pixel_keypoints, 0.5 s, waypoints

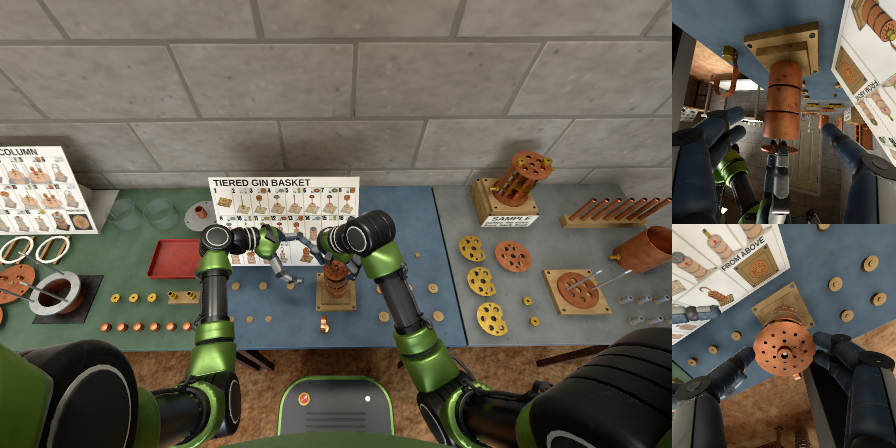R 0 109 779, 0 53 85, 91 35 -22, 62, tips 0 -40 145, 12 39 147, -12 39 147. L -85 106 831, 81 51 28, 33 -80 50, 85, tips 0 52 146, 12 -50 147, -12 -50 147. Base. Head 0 58. Camera 912, 0 -53 -85

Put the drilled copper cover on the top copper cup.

R498533520488558515511573519t500506500i500495499m500495500 L430524499475530502460583498t500500500i500500500m500500500 B500500500
